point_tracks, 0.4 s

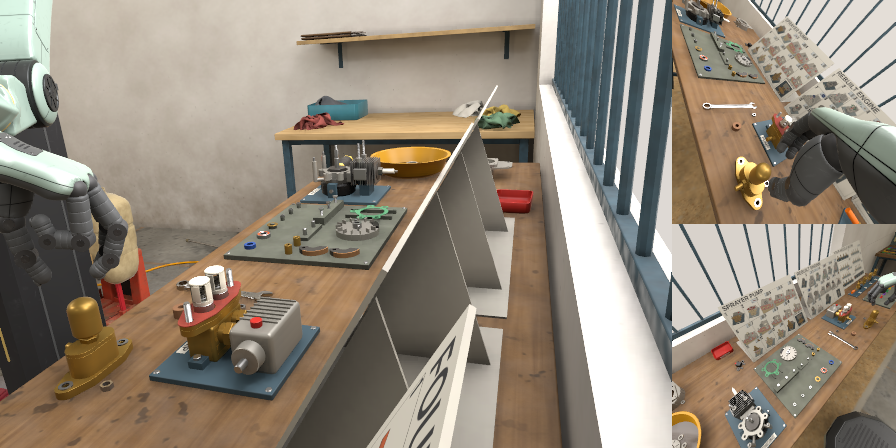R -300 46 607, 8 95 31, 97 -15 21, 42, tips 19 26 148, 31 87 150, 9 87 149, -13 48 80. Base. Camera 363, -7 -95 -32
0: (42.7, 159.4, 0.569)
1: (39.5, 268.4, 0.600)
2: (97.9, 259.5, 0.613)
3: (0.019, 0.026, 0.148)
4: (0.031, 0.087, 0.150)
5: (0.009, 0.087, 0.149)
6: (-0.013, 0.048, 0.080)
base: (0.000, 0.000, 0.000)

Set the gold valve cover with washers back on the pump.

0: (36.5, 174.4, 0.571)
1: (32.8, 282.4, 0.602)
2: (91.8, 272.7, 0.617)
